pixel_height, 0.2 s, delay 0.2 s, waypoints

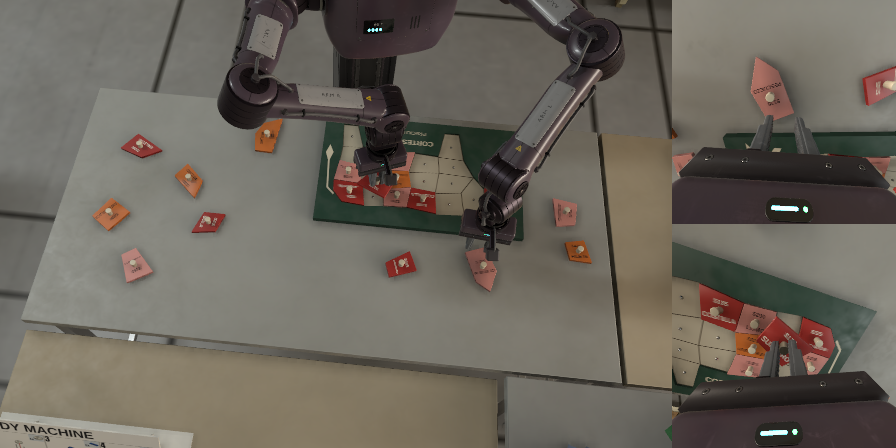R 108 1267 745, -1 100 0, -96 -1 -27, 12. L 336 1284 583, 0 100 0, -98 0 21, 30. Base. Camera 1345, 1 90 44, 100 -1 0

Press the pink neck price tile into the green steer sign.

R416156069500455500488 L488260051499500500500 B500500500
